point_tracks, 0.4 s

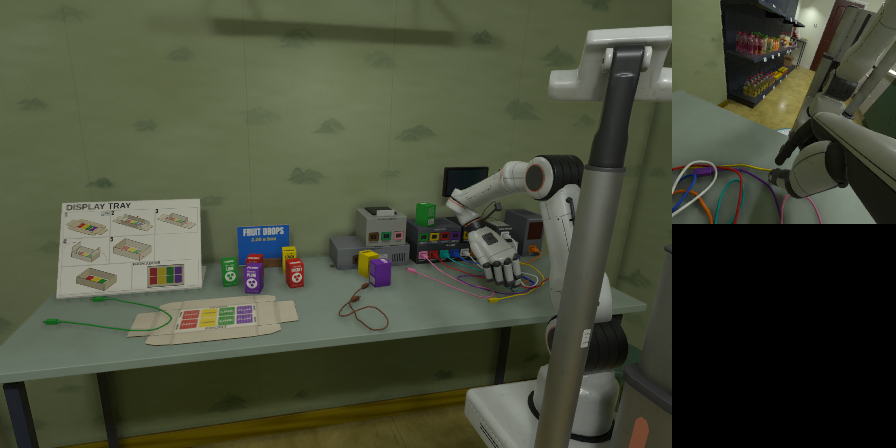R 537 189 1283, 31 89 33, 24 27 -93, 0, tips 29 54 177, 30 86 178, 9 62 106, -14 57 94, -31 56 84. Base. Camera 1391, 1 -96 -27
0: (499.6, 250.0, 1.242)
1: (504.1, 281.9, 1.292)
2: (508.1, 284.5, 1.273)
3: (0.029, 0.054, 0.177)
4: (0.030, 0.086, 0.178)
5: (0.009, 0.062, 0.106)
6: (-0.014, 0.057, 0.094)
7: (-0.031, 0.056, 0.084)
base: (0.000, 0.000, 0.000)

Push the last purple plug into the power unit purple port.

0: (510.6, 251.8, 1.269)
1: (512.0, 283.9, 1.318)
2: (516.2, 286.4, 1.300)
3: (0.029, 0.055, 0.177)
4: (0.030, 0.086, 0.179)
7: (-0.030, 0.055, 0.085)
